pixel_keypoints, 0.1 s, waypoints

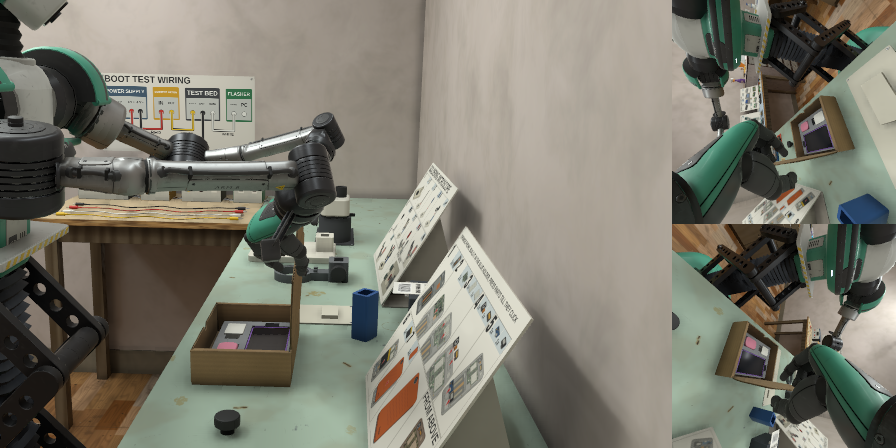R -70 63 1037, 29 64 71, -87 -13 47, 14, tips 15 27 124, 15 67 126, 6 43 75, -10 40 66, -22 39 60. L -63 -8 1356, 27 88 -40, 89 -7 44, 14, tips 15 -26 124, 15 -67 125, 6 -44 74, -10 -40 66, -21 -39 60. Base. Camera 1285, 2 -98 -22

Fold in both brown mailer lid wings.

R422492510459571511443567508t500505500i500494500m500501500r500500499l500500500 L450421499471500498458502499t500495500i500505500m500500500l500500500 B500500500
